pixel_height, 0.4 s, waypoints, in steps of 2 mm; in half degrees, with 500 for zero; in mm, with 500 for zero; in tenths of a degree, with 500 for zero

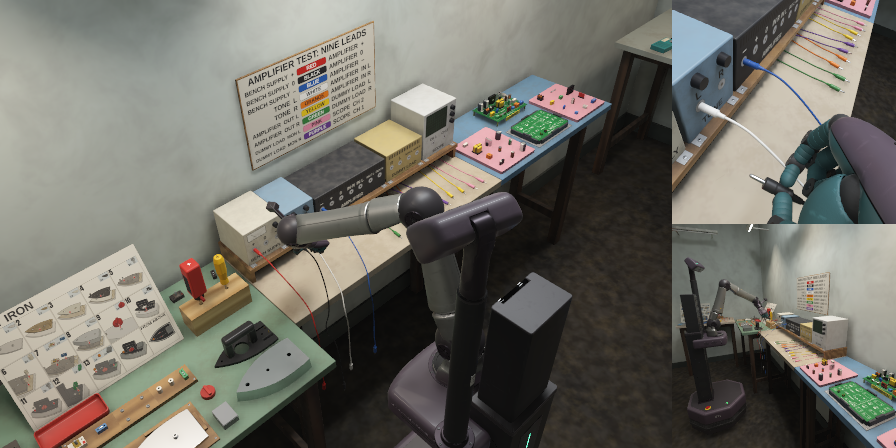R -163 1164 1249, -32 92 23, 70 7 71, 0, tips 17 35 106, 19 55 108, 6 44 66, -10 42 59, -21 41 53. Base. Camera 2113, -4 65 76, 100 6 0

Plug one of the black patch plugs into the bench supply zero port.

R284256454493508512501t500504498i501496498m500500500r500500500l500500500
